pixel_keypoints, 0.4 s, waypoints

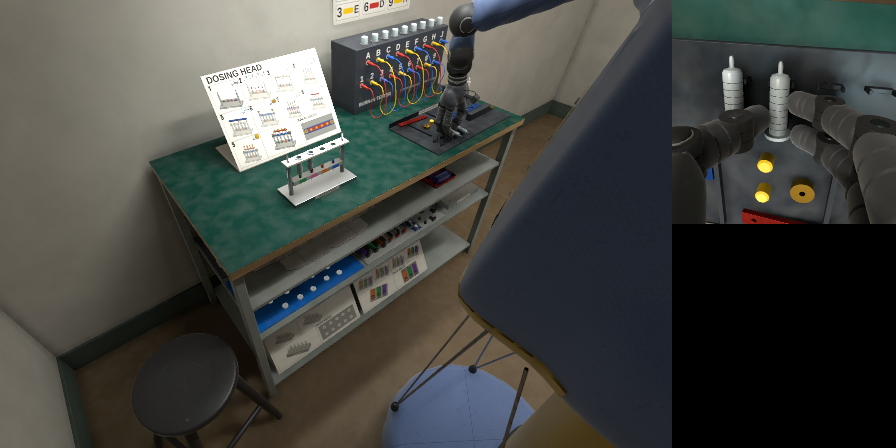R 415 -346 1298, 12 66 74, -77 53 -36, 15, tips 0 -23 177, 15 12 179, -15 17 178. Base. Camera 1474, -1 -73 -68

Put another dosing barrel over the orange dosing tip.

R617310499615355497611358501t500511496i500493496m500491497 B500500500
